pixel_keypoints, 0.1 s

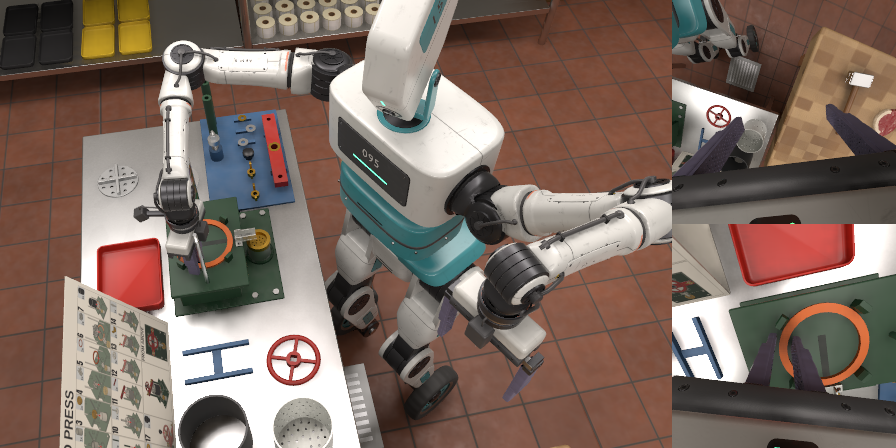R -321 91 1544, -2 57 82, 15 -81 57, 24. L 219 209 1042, -1 57 82, 64 63 -43, 128. Base. Camera 1409, 1 -57 -82

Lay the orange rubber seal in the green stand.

R350506490 L655648500 B500500500
